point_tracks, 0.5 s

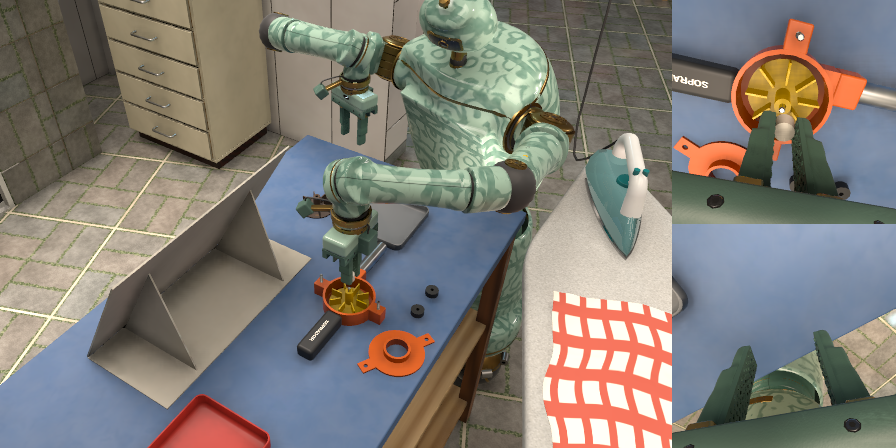R 41 -213 1481, -1 76 65, -63 -51 59, 48. L 26 90 1141, 1 76 65, 55 -55 63, 15. Base. Camera 1722, 0 -76 -66
0: (353.5, 87.5, 1.403)
1: (361.5, 139.3, 1.461)
2: (343.0, 127.2, 1.501)
10: (350.0, 222.5, 1.063)
11: (354.5, 266.8, 1.152)
12: (344.3, 278.3, 1.130)
base: (0.000, 0.000, 0.000)

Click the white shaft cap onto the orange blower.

0: (353.6, 87.4, 1.403)
1: (361.6, 139.2, 1.461)
2: (343.1, 127.2, 1.501)
10: (349.4, 224.3, 1.065)
11: (351.5, 271.1, 1.149)
12: (345.7, 277.6, 1.136)
